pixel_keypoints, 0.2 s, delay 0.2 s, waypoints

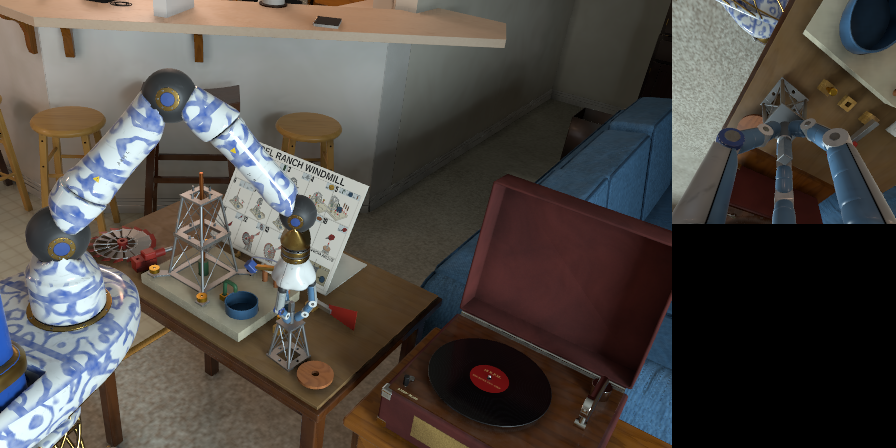R -97 195 1388, -9 86 50, 54 -38 75, 11, tips 0 -13 146, 12 7 146, -11 7 146. Base. Camera 1009, 8 -86 -51

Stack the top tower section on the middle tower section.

R455531484449604488455598482t500510495i487492493m513493493 B500500500
